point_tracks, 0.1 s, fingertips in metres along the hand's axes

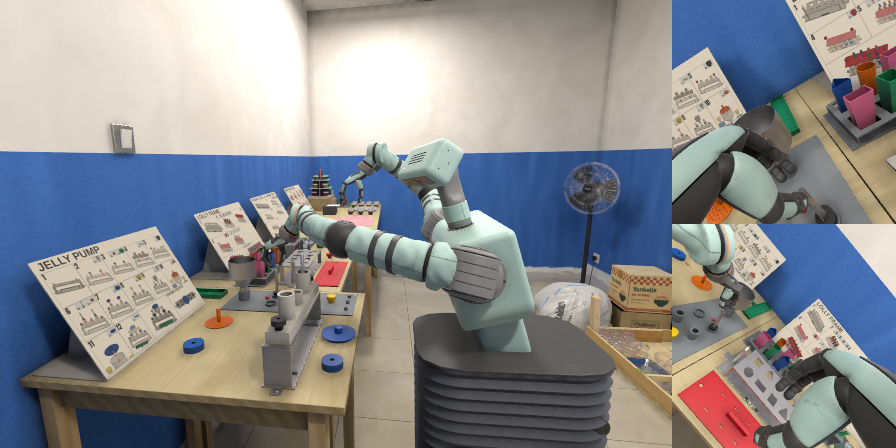R 62 -90 1356, 3 98 18, -100 1 8, 39, tips 12 13 105, 18 65 106, 4 65 105. L -206 133 1207, 1 90 43, 100 -2 2, 21, tips 13 -23 104, 17 -56 105, 4 -56 105. Base. Camera 467, -2 -98 -18
0: (350.7, 167.7, 1.335)
1: (359.0, 199.3, 1.354)
2: (343.5, 199.6, 1.358)
3 thumb: (0.012, 0.013, 0.105)
4 index: (0.018, 0.065, 0.106)
5 middle: (0.004, 0.065, 0.105)
10: (271.5, 230.4, 1.156)
11: (280.6, 261.8, 1.207)
12: (268.5, 262.0, 1.207)
13 thumb: (0.013, -0.023, 0.104)
14 index: (0.017, -0.056, 0.105)
15 middle: (0.004, -0.056, 0.105)
base: (0.000, 0.000, 0.000)

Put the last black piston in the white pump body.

0: (350.6, 167.8, 1.335)
1: (359.0, 199.3, 1.354)
2: (343.5, 199.6, 1.359)
4 index: (0.018, 0.066, 0.106)
5 middle: (0.004, 0.066, 0.105)
10: (271.6, 231.5, 1.157)
11: (280.6, 262.7, 1.209)
12: (268.6, 263.0, 1.208)
